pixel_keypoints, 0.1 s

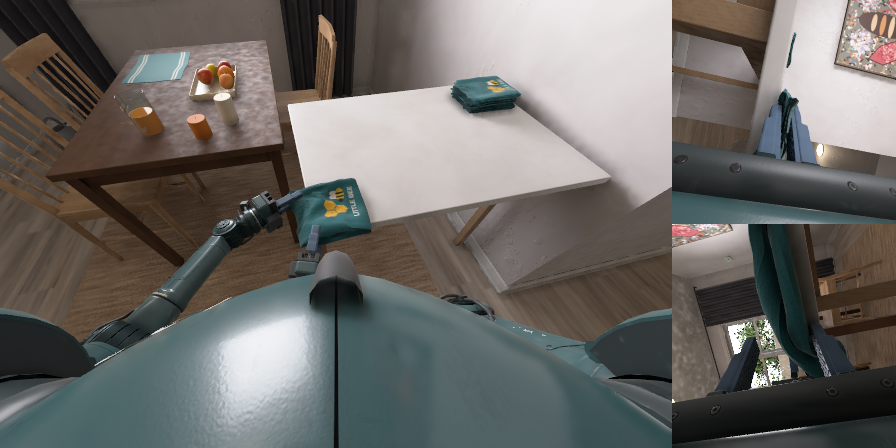R -48 34 580, 11 -81 58, 1 59 81, 58. L -110 -77 669, 79 -50 37, 1 -58 -81, 8. Base. Head 0 54. Camera 1286, 0 -58 -81

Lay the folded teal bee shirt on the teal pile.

R466588493475508499477530489 L424489500461455505462461495 B500500500
